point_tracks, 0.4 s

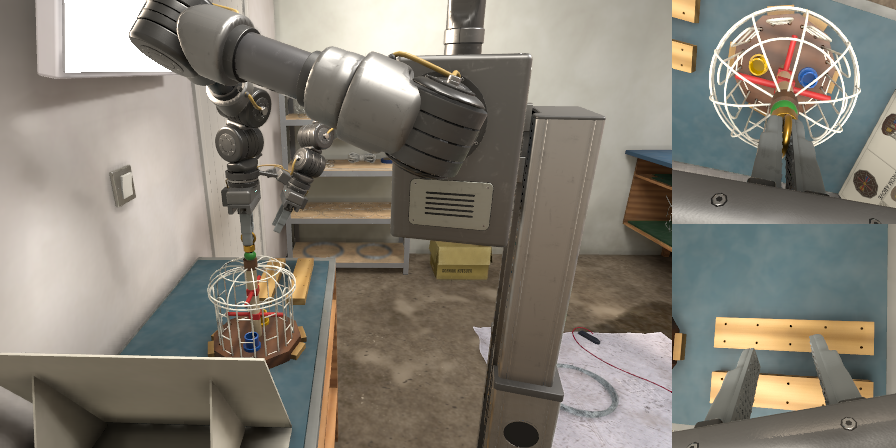R -174 4 1260, -46 86 21, -20 -33 92, 44. L -191 31 926, 1 94 34, -1 34 -94, 5. Base. Camera 1451, -1 -94 -34
0: (294.4, 188.8, 1.235)
1: (277.3, 228.1, 1.230)
2: (275.7, 220.8, 1.289)
10: (242.7, 183.9, 0.885)
11: (246.2, 239.6, 0.914)
12: (248.6, 235.2, 0.938)
base: (0.000, 0.000, 0.000)

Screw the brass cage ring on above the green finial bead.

0: (294.3, 188.8, 1.235)
1: (277.3, 228.0, 1.230)
2: (275.6, 220.8, 1.290)
10: (242.6, 184.0, 0.885)
11: (243.1, 238.5, 0.921)
12: (251.6, 236.4, 0.932)
